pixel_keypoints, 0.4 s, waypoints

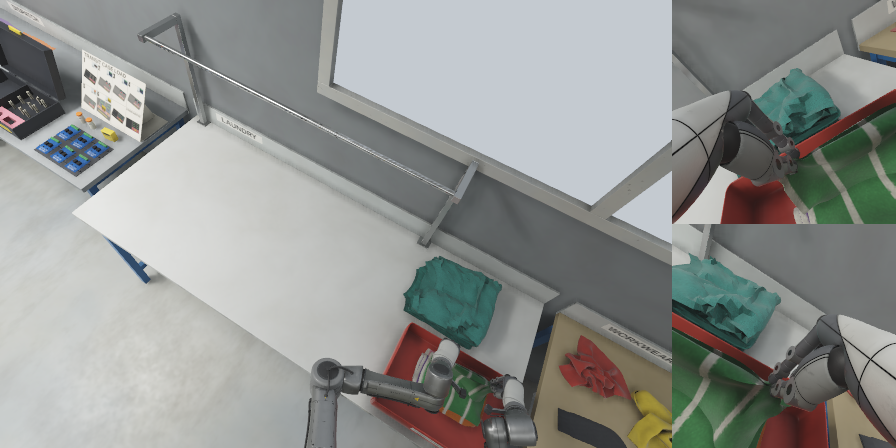R 557 565 1274, -9 32 94, 52 -79 31, 0, tips 17 42 134, 26 54 136, 2 52 134, -11 50 131. L 398 474 1311, 10 42 90, -52 80 -31, 0, tips 17 -42 135, 26 -55 136, 2 -54 135, -11 -49 131. Base. Camera 1461, 11 -53 -84

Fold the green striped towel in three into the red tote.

R669756506650755504652747505t506542476i492474486m503489493r500501501 L610701505602711504605703504t506456475i492527486m504512493r500498501
